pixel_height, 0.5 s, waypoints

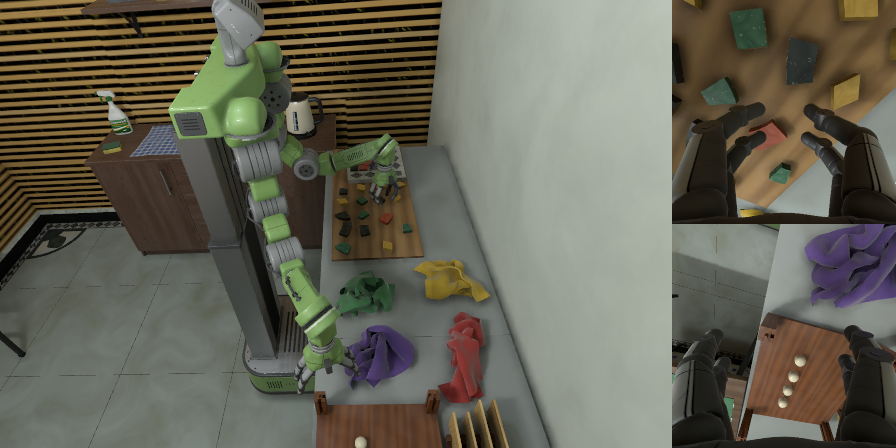R -81 950 478, 0 100 0, 96 0 28, 126, tips 18 -74 147, 18 74 147, -18 74 147, -18 -74 147. L 136 1049 1289, 0 100 1, 84 -1 54, 41, tips 18 29 147, 18 -28 147, -18 -29 146, -18 29 147. Base. Camera 1129, -4 68 74, 100 6 0

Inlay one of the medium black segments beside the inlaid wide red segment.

R326374179i500500500m500500500r500500500 L365221061499552501501t500501500i500500500m500500500r500500500 B500500500
